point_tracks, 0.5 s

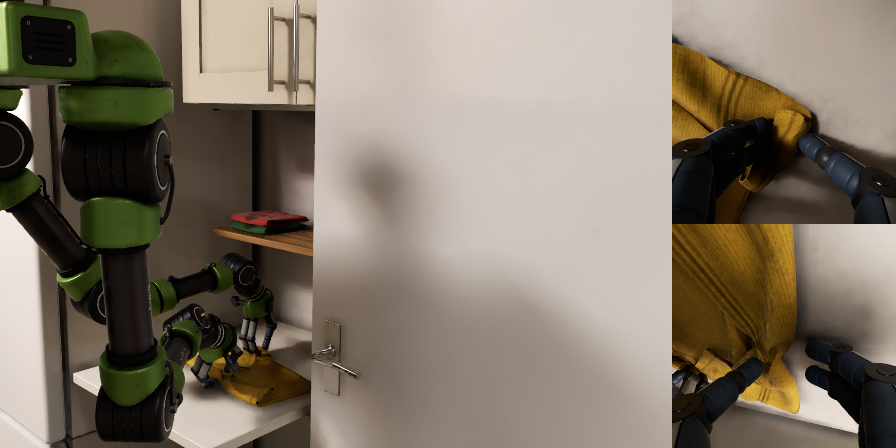R -271 343 1515, -12 73 67, -75 38 -54, 35, tips 0 -26 146, 12 26 147, -12 25 146. L -197 318 1709, 1 98 21, 56 -18 81, 25, tips 0 22 145, 12 -20 147, -12 -20 147. Camera 1492, 2 -99 -17
0: (216.8, 340.7, 1.434)
1: (227.1, 366.5, 1.530)
2: (206.8, 378.5, 1.500)
3: (0.000, -0.026, 0.146)
4: (0.012, 0.026, 0.147)
5: (-0.012, 0.025, 0.146)
10: (257.3, 301.7, 1.684)
11: (264.5, 343.0, 1.727)
12: (253.2, 348.7, 1.691)
13: (0.000, 0.022, 0.145)
14: (0.012, -0.020, 0.147)
15: (-0.012, -0.020, 0.147)

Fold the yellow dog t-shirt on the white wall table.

0: (217.0, 340.9, 1.434)
1: (227.3, 366.8, 1.530)
2: (207.0, 378.8, 1.500)
5: (-0.012, 0.026, 0.146)
10: (258.5, 301.5, 1.687)
11: (264.2, 343.4, 1.726)
12: (256.0, 347.6, 1.699)
13: (0.000, 0.015, 0.145)
14: (0.012, -0.014, 0.147)
15: (-0.012, -0.013, 0.147)
